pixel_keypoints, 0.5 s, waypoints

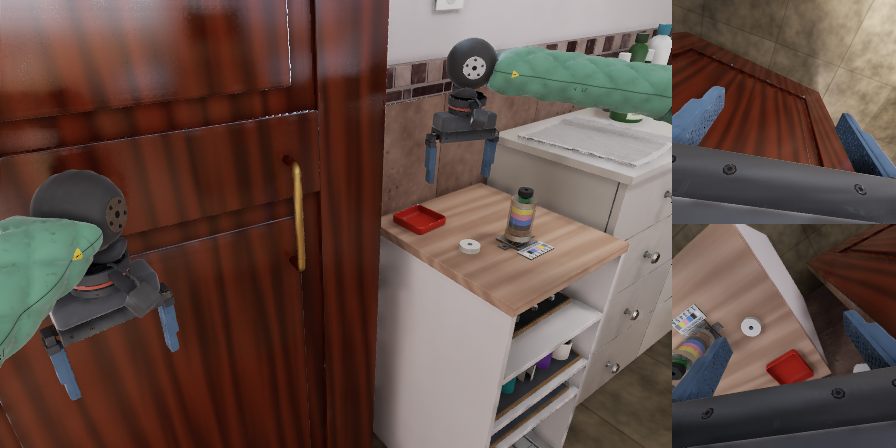R 242 -101 942, 1 88 47, -97 13 -22, 110. L -262 172 589, 1 88 47, -76 31 -57, 110. Base. Camera 596, -1 -88 -47

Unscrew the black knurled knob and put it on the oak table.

R649326534673421489610406574 L266585500233744500339669500 B500500500
